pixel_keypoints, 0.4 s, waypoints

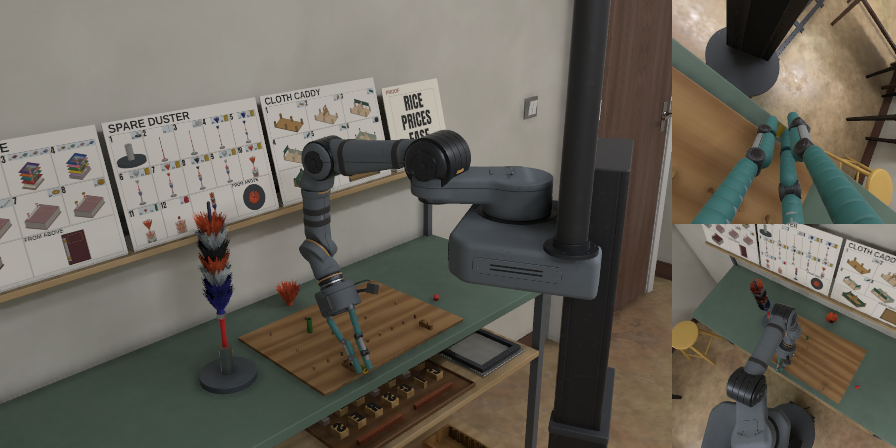R 67 332 1543, 37 91 -16, 44 -32 -84, 18. Base. Camera 888, -4 -94 -35

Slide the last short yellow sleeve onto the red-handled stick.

R491568495506642489506640490 B500500500
